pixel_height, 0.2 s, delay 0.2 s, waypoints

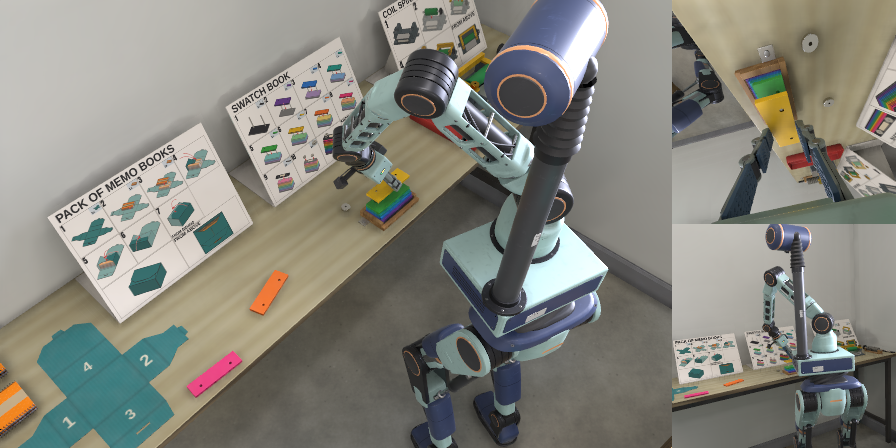R 126 1189 1175, 38 83 41, -73 0 68, 41. Base. Camera 1292, -1 76 65, 100 1 0

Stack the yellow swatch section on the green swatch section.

R386187075500500500489
